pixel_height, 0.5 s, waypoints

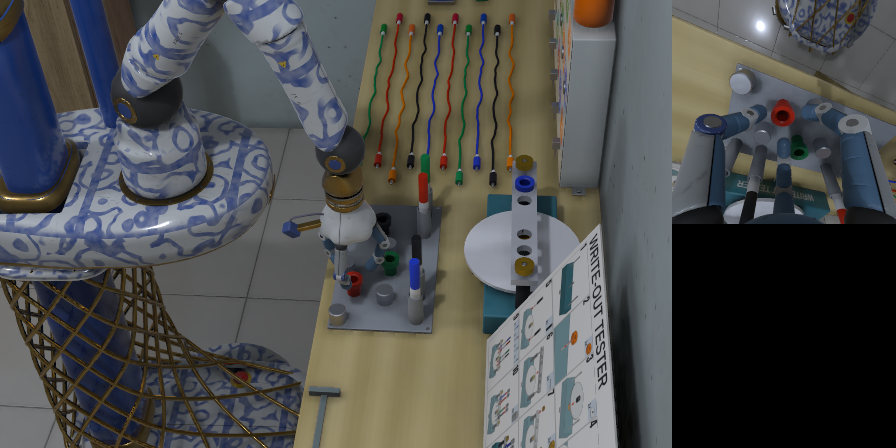R -67 1245 1224, 0 100 0, 27 0 96, 46, tips 0 -31 147, 27 15 147, -27 15 147. Base. Camera 1302, -5 68 73, 100 7 0

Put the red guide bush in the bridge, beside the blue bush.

R352276038500500500499t500500500i500500500m501500500
